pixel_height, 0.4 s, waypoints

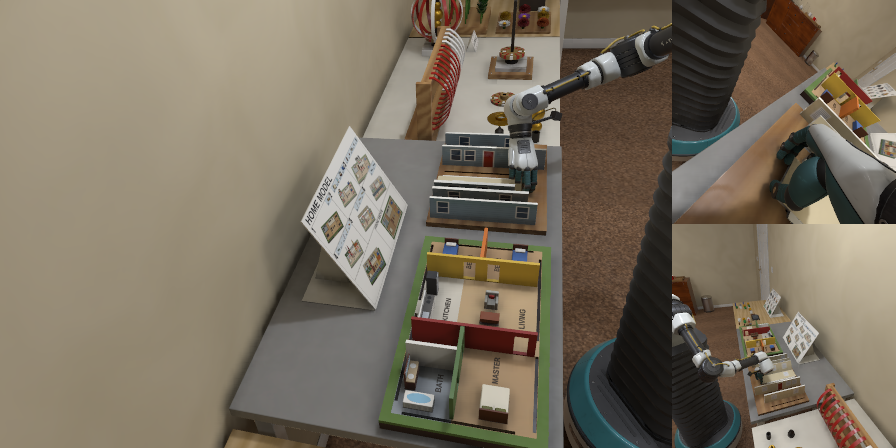R 429 1048 1408, 0 100 0, -5 0 -100, 30, tips 15 24 124, 23 69 125, 6 69 125, -9 40 66, -21 39 60. Base. Camera 1078, -7 62 78, 99 12 0

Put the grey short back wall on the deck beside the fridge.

R514183031t500500500i500500500m500500500r500500500l500500500 B500500500
